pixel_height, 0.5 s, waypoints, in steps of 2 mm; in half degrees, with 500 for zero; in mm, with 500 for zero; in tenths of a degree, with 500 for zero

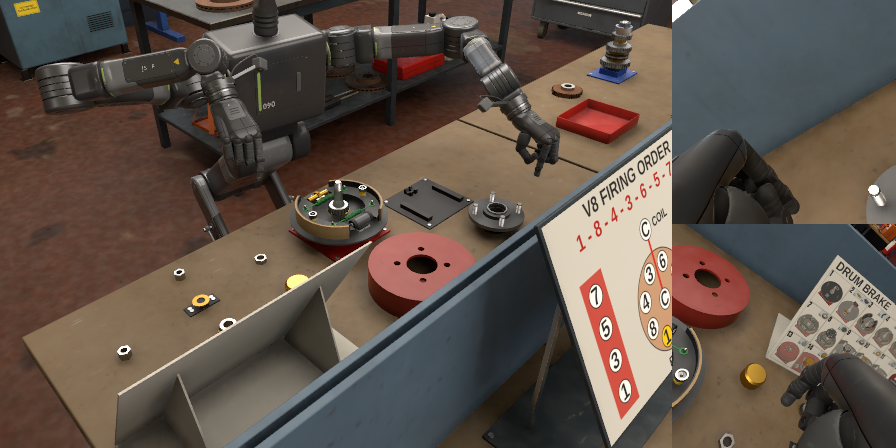R -192 596 1049, 0 100 0, 55 0 -84, 36, tips 15 12 124, 16 82 126, 6 44 74, -10 40 66, -22 39 60. L 450 705 1184, 8 97 -21, -72 21 67, 0, tips 21 -44 80, 17 -47 124, 6 -43 75, -10 -40 66, -22 -38 60. Base. Camera 1639, -1 58 81, 100 3 0

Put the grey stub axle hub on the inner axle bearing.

R247165521500500500499t500500500i500501500m500499500r500500500l501500500 L536170468500500500500t500500500i500499500m500500500r500500501l500500500 B506562500
